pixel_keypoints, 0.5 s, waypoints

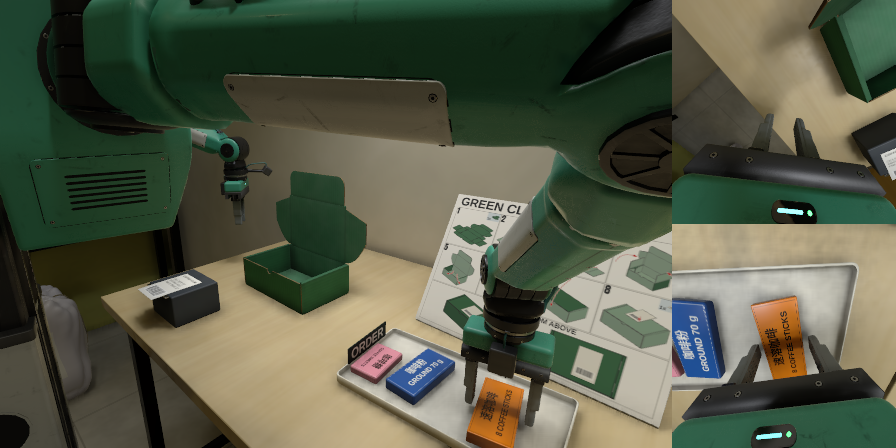R 239 263 543, 1 96 27, 84 14 -52, 70. L -292 -16 1129, 1 96 28, 2 28 -96, 30. Base. Camera 436, -1 -96 -27

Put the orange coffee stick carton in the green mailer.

R669664503632756499689787511 L400433500 B500500500
